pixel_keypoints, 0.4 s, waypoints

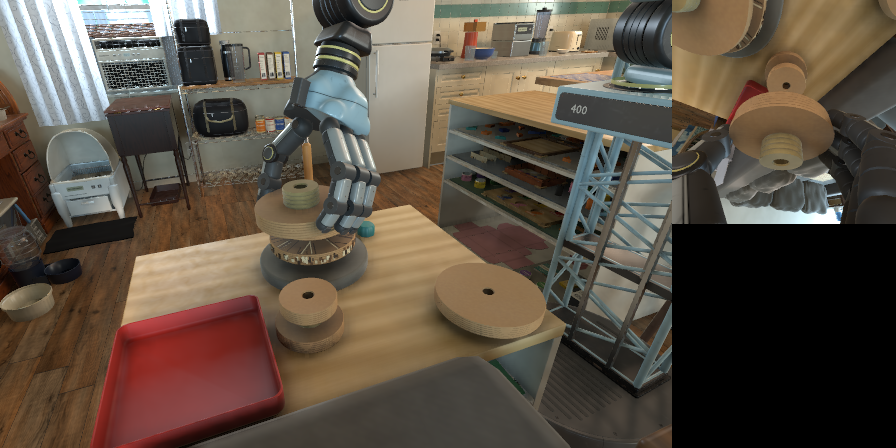R -43 -27 521, -23 96 12, 78 26 -57, 121, tips 0 -76 175, 30 62 178, 0 68 178, -30 62 178. Base. Camera 431, -3 -89 -46

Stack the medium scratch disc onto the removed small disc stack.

R491438562442537549506578573t500514502i500493500m500489501r500492500 B500500500
